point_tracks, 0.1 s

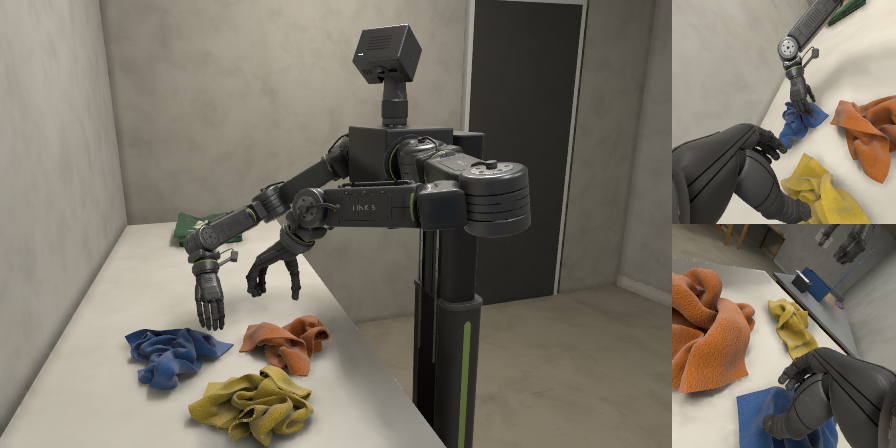R -288 236 1135, 2 97 25, 35 22 -91, 39, tips 13 14 104, 18 65 105, 3 65 105, -10 66 102, -23 67 92. L -112 130 898, 1 97 24, 91 9 -40, 61, tips 12 -3 105, 18 -77 105, 3 -76 105, -11 -77 103, -23 -78 91. Base. Camera 1372, -2 -97 -24
0: (212.4, 273.5, 1.106)
1: (215.3, 315.0, 1.162)
2: (218.2, 325.0, 1.108)
3: (0.013, 0.014, 0.104)
4: (0.018, 0.065, 0.105)
5: (0.003, 0.065, 0.105)
6: (-0.010, 0.066, 0.102)
7: (-0.023, 0.067, 0.092)
10: (274.1, 230.4, 0.869)
11: (295.6, 293.6, 0.882)
12: (259.1, 287.6, 0.914)
13: (0.012, -0.003, 0.105)
14: (0.018, -0.077, 0.105)
15: (0.003, -0.076, 0.105)
16: (-0.011, -0.077, 0.103)
17: (-0.023, -0.078, 0.091)
base: (0.000, 0.000, 0.000)

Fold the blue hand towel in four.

0: (213.1, 284.6, 1.109)
1: (215.4, 325.6, 1.164)
2: (219.0, 335.8, 1.112)
10: (275.6, 232.3, 0.855)
11: (297.6, 296.5, 0.868)
12: (260.2, 290.3, 0.900)
13: (0.012, -0.002, 0.105)
15: (0.003, -0.077, 0.105)
